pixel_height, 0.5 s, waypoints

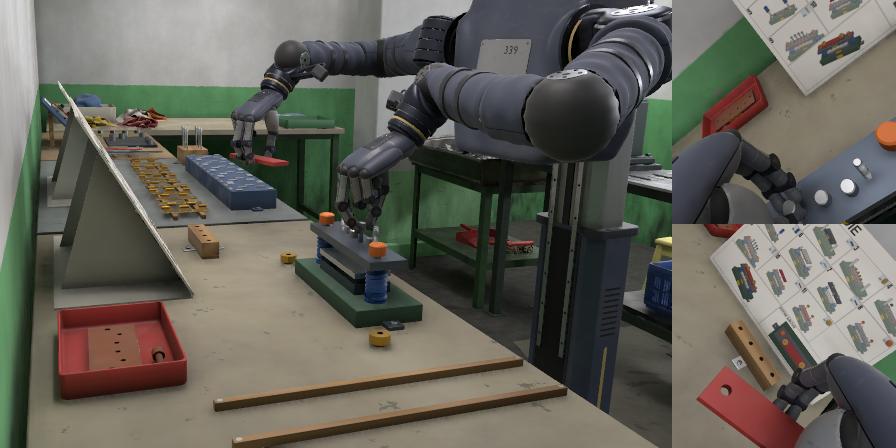R -150 200 1424, 0 100 0, -69 0 -73, 30, tips 18 23 124, 23 68 125, 7 67 125, -10 43 56, -22 42 51. L 45 234 1030, -1 100 1, 93 0 37, 5, tips 14 -35 125, 24 -55 125, 6 -55 126, -10 -43 56, -22 -42 51. Base. Camera 352, 1 23 97, 100 -3 0

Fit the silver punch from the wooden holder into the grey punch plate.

R256156153500500500485t500533488i498484495m499486494r500500500l500500500 L361229105500500500495t501490497i499506498m500505498r500500500l501501501 B500500500
